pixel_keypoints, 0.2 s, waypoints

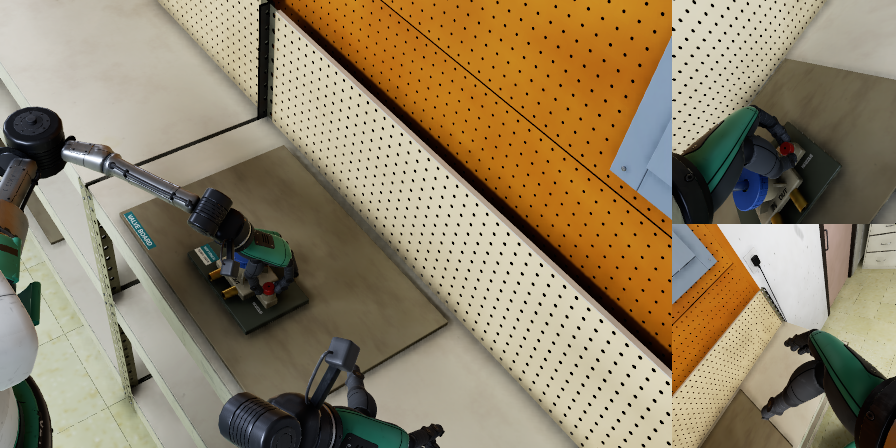R 66 207 936, 24 -19 95, 79 61 -8, 96, tips 15 -12 123, 21 106 124, 4 106 125, -13 107 122, -28 104 102. L -121 115 1480, -11 68 73, -97 9 -23, 20, tips 17 -28 124, 19 -62 125, 8 -63 124, -10 -43 56, -22 -42 51. Base. Camera 1261, 8 -67 -74

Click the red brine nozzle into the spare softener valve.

R536837501 L436515493416586491450581495t499513500i502484501m500487501r500502504l501503504 B500500500
